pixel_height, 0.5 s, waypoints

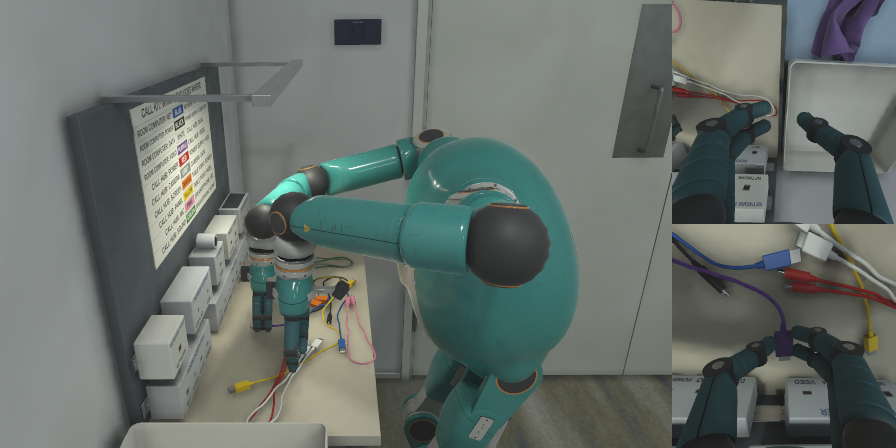R -168 622 961, -6 100 -3, 11 -3 -99, 14, tips 0 -16 144, 12 16 146, -12 15 146. L -72 500 681, -4 100 0, -2 0 -100, 28, tips 0 23 145, 12 -22 147, -12 -22 147. Base. Camera 682, 0 38 93, 100 1 0

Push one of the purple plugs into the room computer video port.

R225339048499511501486t500532481i500473486m500472486 L293352182500500500499t500501500i500500500m500500500 B500500500
